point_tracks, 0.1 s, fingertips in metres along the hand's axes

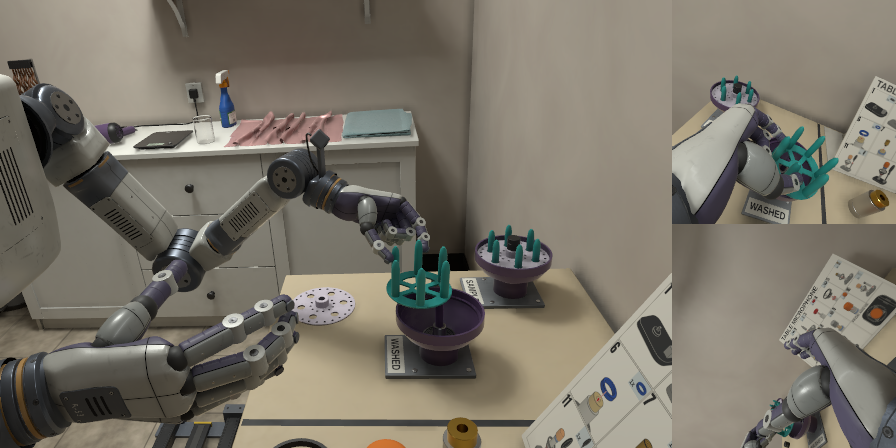R -92 55 422, 53 -51 67, 84 23 -49, 96, tips 15 -12 123, 21 106 124, 4 106 125, -13 107 122, -28 104 102. L 105 38 772, 39 79 -48, -91 23 -35, 30, tips 15 -15 124, 14 -76 125, 6 -44 63, -10 -42 56, -22 -41 51. Camera 543, -7 -91 -42
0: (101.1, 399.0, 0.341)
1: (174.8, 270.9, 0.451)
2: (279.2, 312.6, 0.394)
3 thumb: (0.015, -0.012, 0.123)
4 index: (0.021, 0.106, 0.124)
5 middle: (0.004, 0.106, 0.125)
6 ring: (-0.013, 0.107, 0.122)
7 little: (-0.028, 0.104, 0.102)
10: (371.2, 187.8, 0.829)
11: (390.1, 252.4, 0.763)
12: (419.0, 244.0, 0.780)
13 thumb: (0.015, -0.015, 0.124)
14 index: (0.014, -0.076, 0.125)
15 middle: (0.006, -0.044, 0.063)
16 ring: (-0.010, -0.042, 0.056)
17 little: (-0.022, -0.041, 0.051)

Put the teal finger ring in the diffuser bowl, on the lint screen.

0: (100.6, 398.8, 0.341)
1: (174.3, 270.7, 0.451)
2: (278.8, 312.3, 0.394)
10: (386.6, 191.9, 0.835)
11: (411.6, 254.9, 0.771)
12: (431.3, 249.0, 0.783)
13 thumb: (0.016, -0.032, 0.122)
14 index: (0.016, -0.060, 0.122)
16 ring: (-0.010, -0.042, 0.057)
